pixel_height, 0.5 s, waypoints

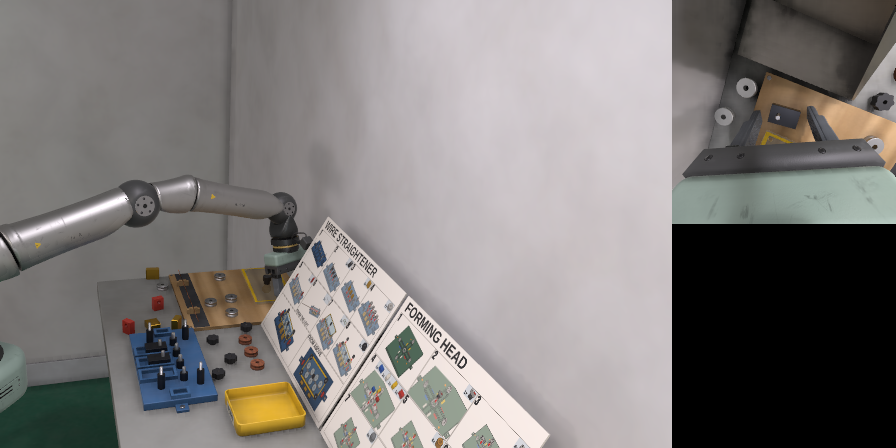R -52 780 1634, 18 97 -18, -70 0 -72, 65. Base. Camera 807, 2 33 94, 100 -7 0

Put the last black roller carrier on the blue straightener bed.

R292299023500500500465 B500500500
